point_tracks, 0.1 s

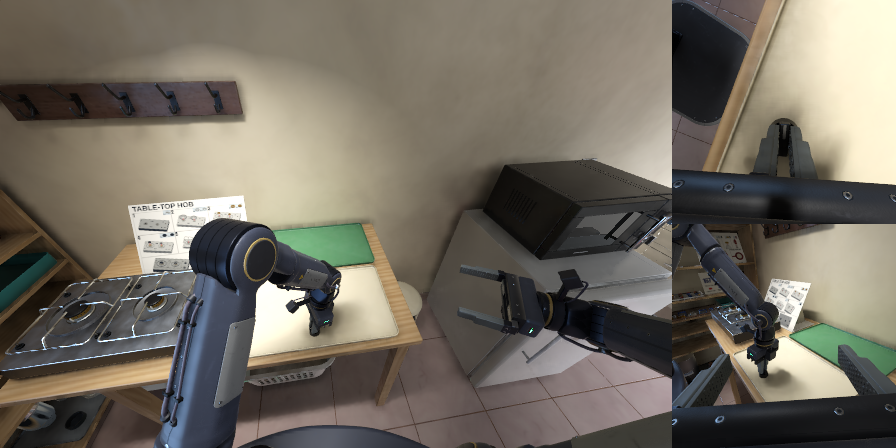R 283 143 490, -90 -17 41, 43 -58 70, 110. L -71 326 711, -19 83 52, -44 -54 72, 10. Base. Camera 727, 0 -79 -61
0: (533.6, 306.1, 0.440)
1: (463.7, 314.2, 0.444)
2: (465.1, 267.3, 0.535)
10: (318.2, 301.0, 0.649)
11: (311.0, 321.7, 0.722)
12: (314.4, 329.9, 0.700)
base: (0.000, 0.000, 0.000)

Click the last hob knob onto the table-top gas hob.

0: (533.8, 306.2, 0.440)
1: (463.8, 314.3, 0.444)
2: (465.2, 267.3, 0.535)
10: (315.4, 296.9, 0.635)
11: (308.9, 319.3, 0.706)
12: (310.9, 324.9, 0.691)
